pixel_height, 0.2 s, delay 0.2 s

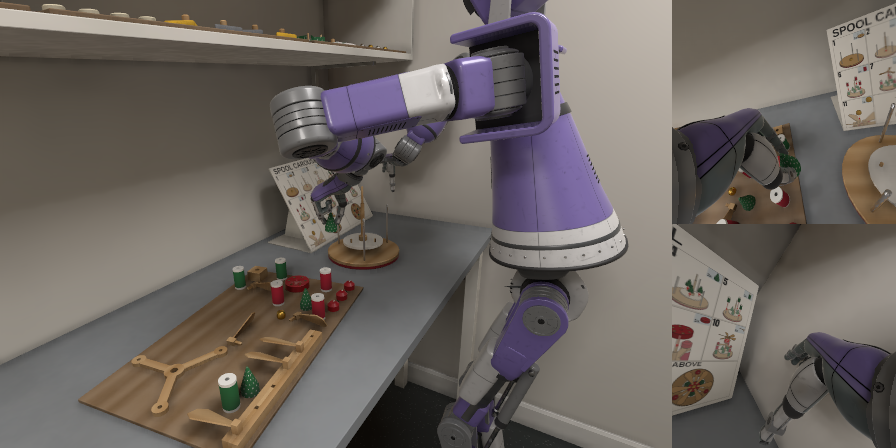R 184 329 1429, -5 91 42, -11 -42 90, 96, tips 15 -12 123, 21 106 124, 4 106 125, -13 107 122. L -28 323 960, 4 98 21, 98 0 -19, 9, tips 15 -29 124, 15 -62 125, 7 -44 63, -10 -42 56. Base. Camera 501, -1 33 94, 100 4 0

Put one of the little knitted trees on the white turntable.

R388178172t500500500i500500500r500500500 L342213164500502500491t501490497i502509497m500500500r500500500 B500500500
